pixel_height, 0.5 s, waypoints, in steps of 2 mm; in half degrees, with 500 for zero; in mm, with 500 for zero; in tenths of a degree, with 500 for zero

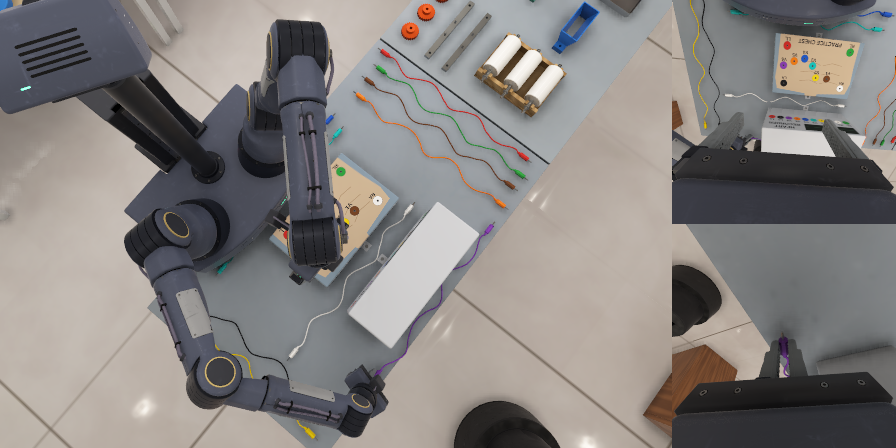R 94 1241 -217, 28 94 20, -58 0 81, 11. L -36 890 77, 0 100 0, 63 0 78, 110. Base. Camera 2131, -1 99 15, 100 1 0

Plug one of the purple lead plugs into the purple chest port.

R352396473503516497489 L320253620500500500500 B500500500
